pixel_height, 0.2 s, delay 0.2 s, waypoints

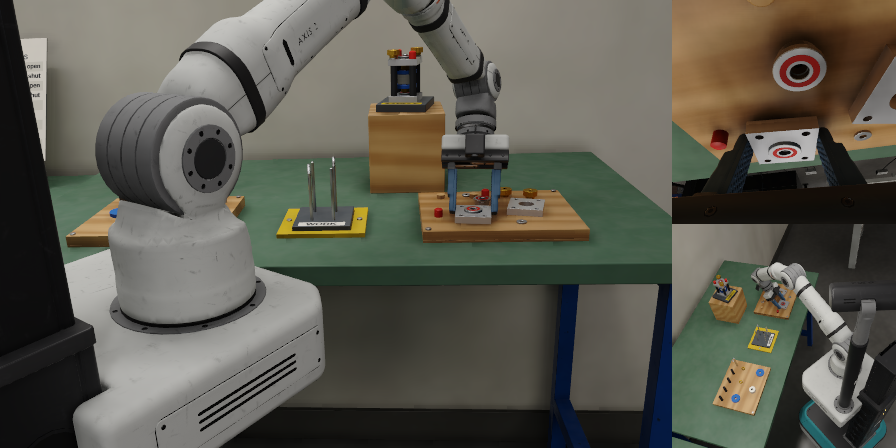R 216 344 1056, -11 84 -53, 98 0 -20, 57. Base. Camera 383, -1 33 95, 100 4 0

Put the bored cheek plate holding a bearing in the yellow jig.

R449174091501500499490 B500500500
